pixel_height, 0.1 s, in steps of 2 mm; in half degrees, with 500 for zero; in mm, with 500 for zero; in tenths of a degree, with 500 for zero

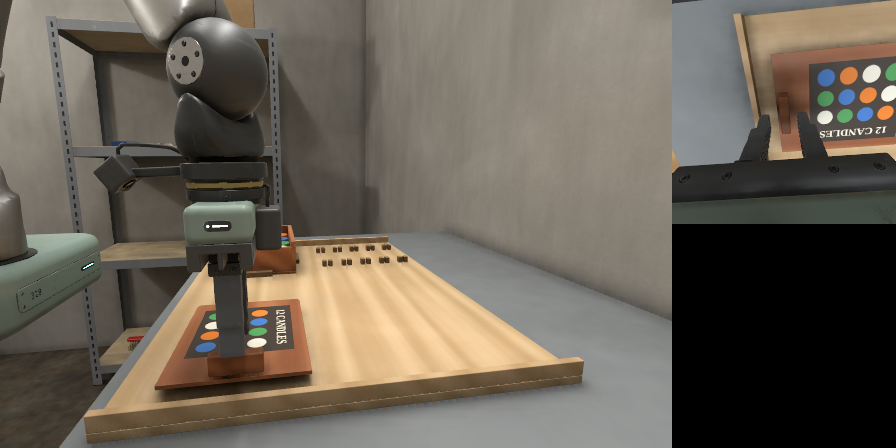R -94 149 304, 0 100 0, -17 0 99, 30. Base. Camera 1013, 0 16 99, 100 1 0

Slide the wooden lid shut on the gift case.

R234336429500500500500 B500500500
